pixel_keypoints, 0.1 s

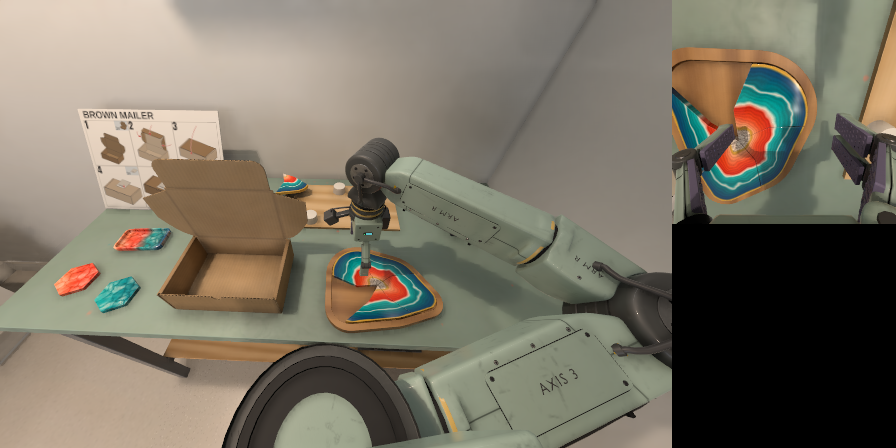R 62 66 550, 1 66 75, -2 -75 66, 109. Base. Camera 514, 0 -68 -73

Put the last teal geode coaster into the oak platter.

R532458510535533559523471510 B500500500
